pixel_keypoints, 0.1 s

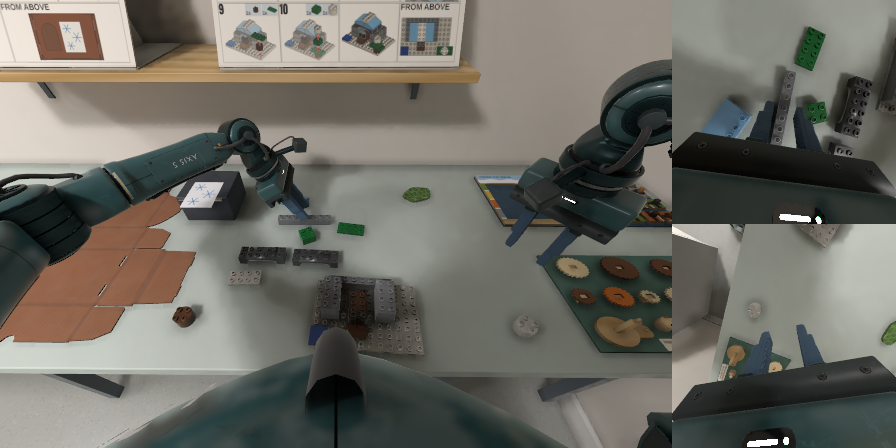R 290 34 389, 1 69 72, -63 -55 54, 35. L -79 -35 613, 49 61 63, 1 72 -70, 29. Base. Head 0 46. Camera 459, 0 -70 -72

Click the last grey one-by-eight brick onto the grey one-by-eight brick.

R745436501 L435430519466494517468473516 B500500500
